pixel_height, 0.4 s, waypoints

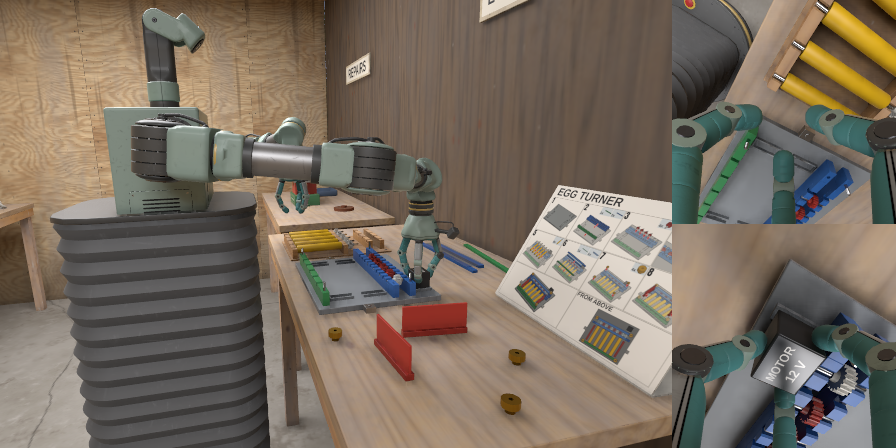R 202 339 989, 0 100 0, -97 0 -23, 43, tips 0 -23 148, 28 17 148, -28 17 148. L -136 224 1315, 0 100 0, 26 0 97, 39, tips 0 27 146, 24 -14 147, -24 -14 146. Base. Camera 387, 0 21 98, 100 2 0

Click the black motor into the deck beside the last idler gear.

R418272048500500500486t500501495i494495495m506495496 L294207163500500500499t500500500i500500500m500500500 B500499500
